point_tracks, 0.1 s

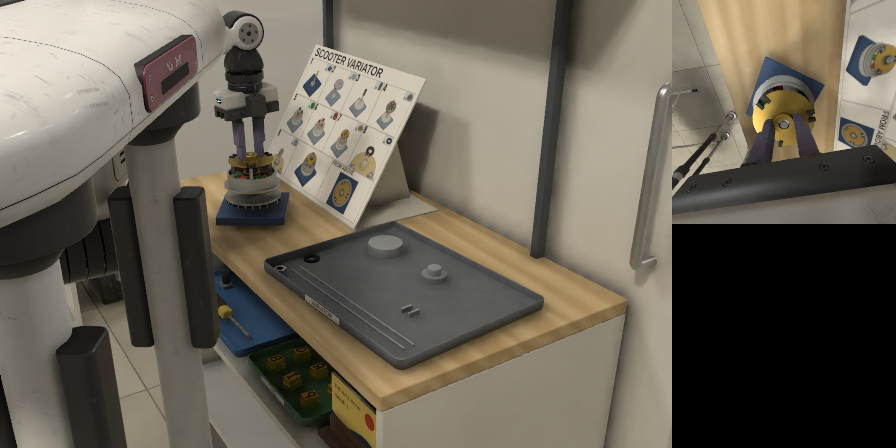R -162 -137 1392, 3 91 40, 81 -26 53, 27. Base. Camera 558, -1 -92 -40
0: (244.5, 87.7, 1.344)
1: (238.5, 153.0, 1.380)
2: (260.1, 147.9, 1.405)
base: (0.000, 0.000, 0.000)

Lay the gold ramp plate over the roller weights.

0: (245.1, 92.9, 1.347)
1: (241.5, 157.3, 1.386)
2: (258.3, 153.2, 1.406)
